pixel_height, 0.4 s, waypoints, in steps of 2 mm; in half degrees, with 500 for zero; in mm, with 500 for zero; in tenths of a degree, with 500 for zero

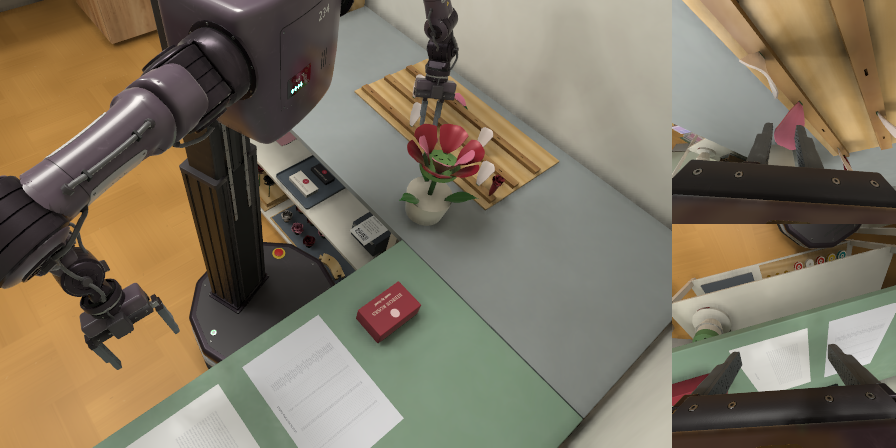R -292 923 367, 36 91 -22, 82 -19 54, 110. L 351 977 1095, -2 88 -47, 100 0 -5, 28. Base. Camera 1822, 6 81 59, 100 -8 0

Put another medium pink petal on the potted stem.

R144343450 L424122425497452467496 B500500500
